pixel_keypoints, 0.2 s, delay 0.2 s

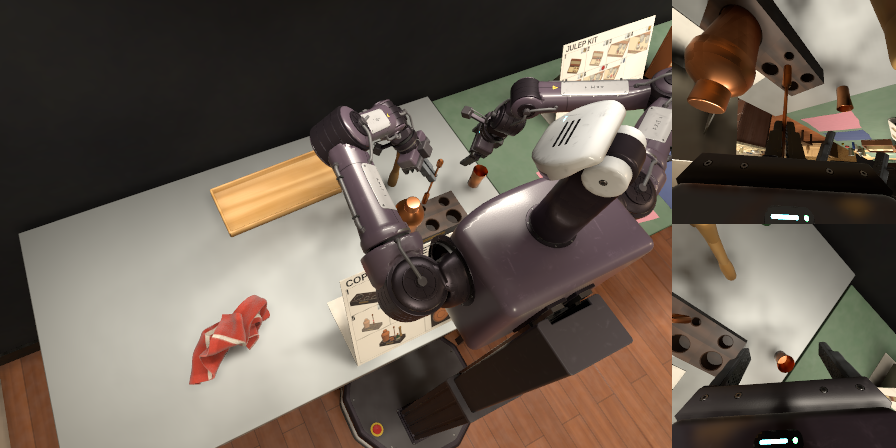R 391 -225 1352, -16 15 98, 39 -90 20, 98. L 264 -133 1285, 60 60 53, 34 -79 51, 5. Base. Camera 1260, 6 -47 -88

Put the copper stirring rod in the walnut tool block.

R653362500 L572392512594433510592440514 B500500500
